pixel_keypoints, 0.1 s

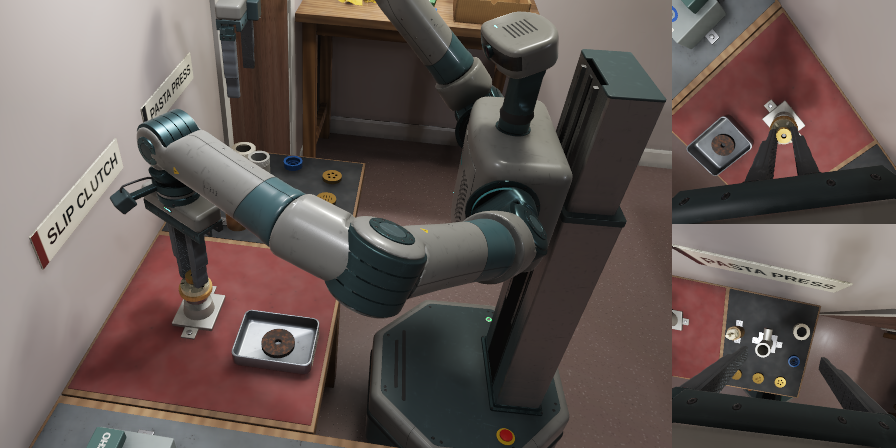R -195 -305 1169, -3 77 64, 10 -63 77, 128. L -238 83 947, -4 77 64, -78 -42 47, 25. Base. Camera 770, 4 -77 -64

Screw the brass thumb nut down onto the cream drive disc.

R401192500397303500413256500 L348490500357567497357579503 B500500500
